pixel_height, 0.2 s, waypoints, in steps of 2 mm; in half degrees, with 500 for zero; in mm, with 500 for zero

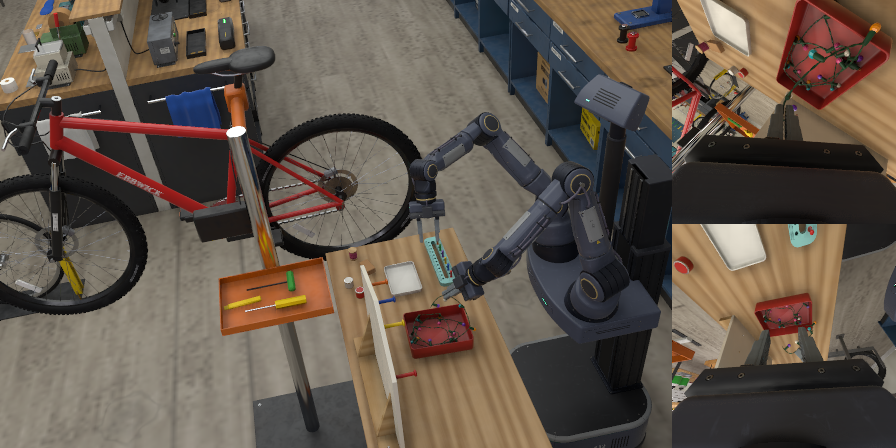R 103 1537 1743, -1 90 -43, 100 0 -2, 40. L 136 1609 1553, -64 74 22, 25 47 -84, 2. Camera 1796, -8 63 77, 99 13 0

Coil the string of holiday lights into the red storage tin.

R428237129 L438289096498501495498
